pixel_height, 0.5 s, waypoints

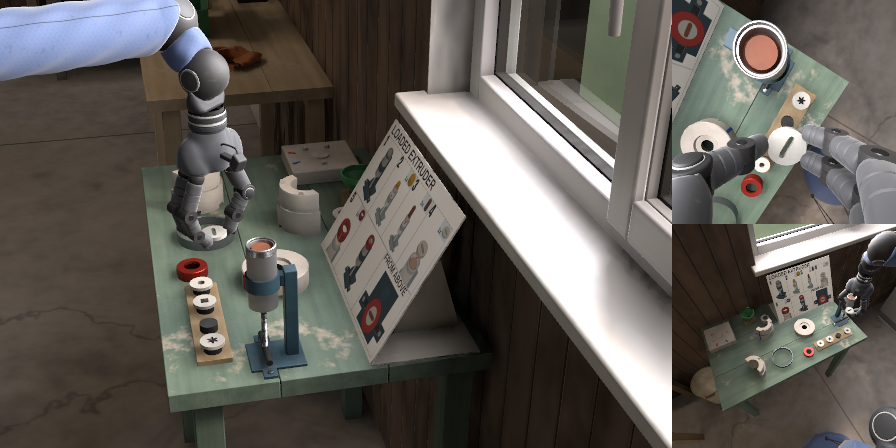R -200 769 1447, 0 100 0, -78 1 -63, 33, tips 0 -28 177, 15 27 178, -15 28 178. Base. Camera 990, 0 47 88, 100 0 0

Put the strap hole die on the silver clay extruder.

R258221257500501500486t500508497i500494499m500494499 B500500500
